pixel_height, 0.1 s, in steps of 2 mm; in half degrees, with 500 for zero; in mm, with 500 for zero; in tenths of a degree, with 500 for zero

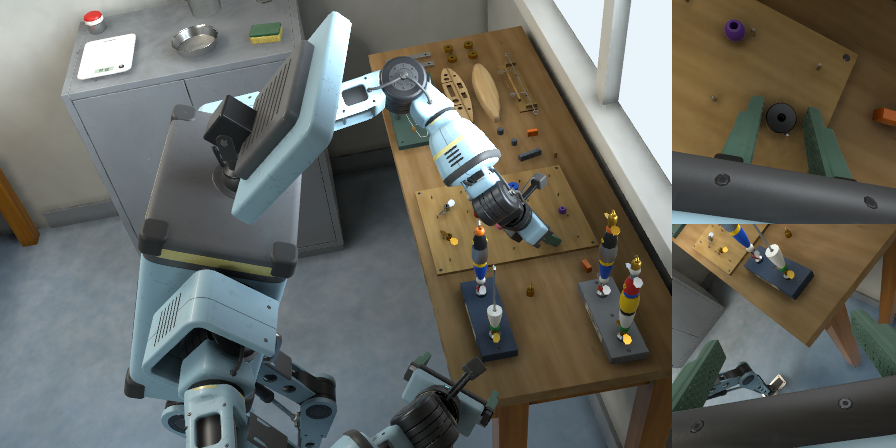R 36 1055 695, 28 60 75, 82 26 -51, 110. L 276 1241 1162, 58 77 25, 37 2 -93, 35. Base. Camera 2126, -11 70 71, 99 15 0

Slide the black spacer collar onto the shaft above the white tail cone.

R457378535 L548234442500500500496 B500500500
